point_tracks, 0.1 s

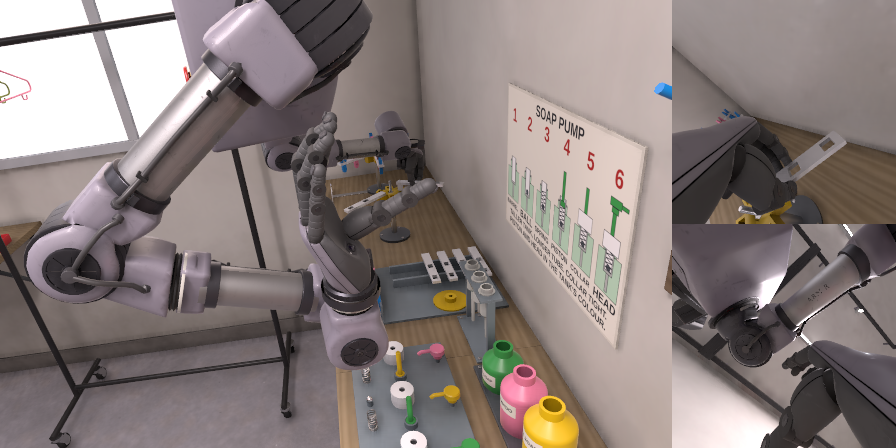R 40 -62 463, 55 -69 -47, -84 -45 -31, 96, tips 15 -12 123, 26 105 124, 5 106 125, -16 106 122, -40 102 103. L 236 -128 1442, 14 89 44, -48 45 -76, 16, tips 15 -32 123, 22 -64 125, 5 -63 125, -12 -43 56, -28 -40 51. Base. Camera 747, -14 -89 -44
0: (311.4, 242.4, 0.520)
1: (423.5, 187.3, 0.481)
2: (325.8, 127.9, 0.446)
3: (0.015, -0.012, 0.123)
4: (0.026, 0.105, 0.124)
5: (0.005, 0.106, 0.125)
6: (-0.016, 0.106, 0.122)
7: (-0.040, 0.102, 0.103)
10: (410.9, 141.8, 1.389)
11: (411.6, 182.7, 1.428)
12: (415.9, 178.0, 1.456)
13: (0.015, -0.032, 0.123)
14: (0.022, -0.064, 0.125)
15: (0.005, -0.063, 0.125)
16: (-0.012, -0.043, 0.056)
17: (-0.028, -0.040, 0.051)
base: (0.000, 0.000, 0.000)

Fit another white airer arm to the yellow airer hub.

0: (311.5, 242.4, 0.520)
1: (423.6, 187.2, 0.481)
2: (325.8, 127.9, 0.446)
10: (411.0, 142.7, 1.390)
11: (412.7, 182.5, 1.434)
12: (415.2, 179.7, 1.450)
13: (0.018, -0.052, 0.116)
14: (0.021, -0.052, 0.121)
15: (0.005, -0.053, 0.120)
16: (-0.012, -0.042, 0.056)
17: (-0.027, -0.040, 0.051)
